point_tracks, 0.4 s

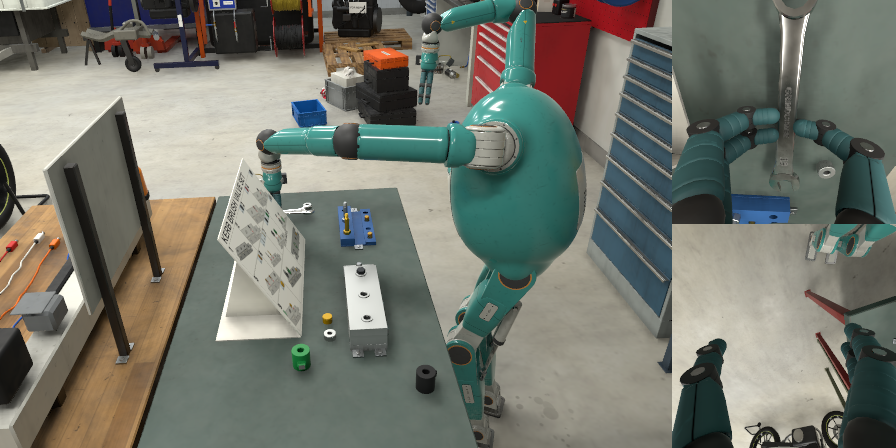R 317 -453 1946, 0 88 48, -26 47 -85, 126, tips 0 -75 146, 12 74 147, -12 74 147. L -184 -32 1708, 4 87 49, -9 -49 87, 13, tips 0 18 130, 12 -12 131, -12 -12 131. Base. Camera 830, -4 -87 -49
0: (428.5, 58.7, 1.888)
1: (427.9, 88.2, 2.008)
2: (423.0, 99.4, 1.884)
3: (0.000, -0.075, 0.146)
4: (0.012, 0.074, 0.147)
5: (-0.012, 0.074, 0.147)
10: (271.6, 177.1, 1.648)
11: (275.2, 210.1, 1.722)
12: (275.2, 215.3, 1.693)
13: (0.000, 0.018, 0.130)
14: (0.012, -0.012, 0.131)
15: (-0.012, -0.012, 0.131)
base: (0.000, 0.000, 0.000)

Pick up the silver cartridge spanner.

0: (433.5, 61.3, 1.921)
1: (425.8, 91.1, 2.040)
2: (433.2, 101.1, 1.910)
10: (271.5, 176.7, 1.648)
11: (275.1, 210.7, 1.716)
12: (275.1, 213.8, 1.699)
13: (0.000, 0.010, 0.125)
14: (0.012, -0.005, 0.127)
15: (-0.012, -0.005, 0.127)
